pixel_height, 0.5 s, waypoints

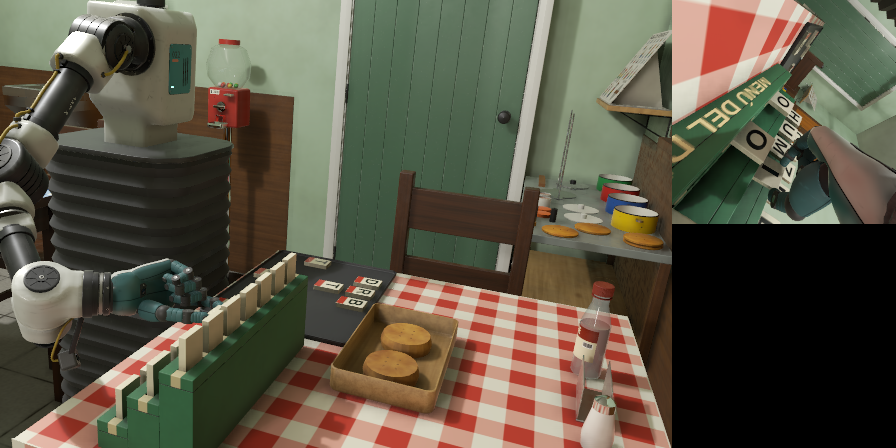R -154 377 770, 95 3 -31, 30 5 95, 20, tips 15 22 124, 15 68 125, 6 45 63, -11 43 56, -22 42 51. Base. Camera 498, 2 29 96, 100 -7 0

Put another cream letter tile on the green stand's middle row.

R205306126500500500505t500495500i500505500m500499500r500500500l500500501 B500500500
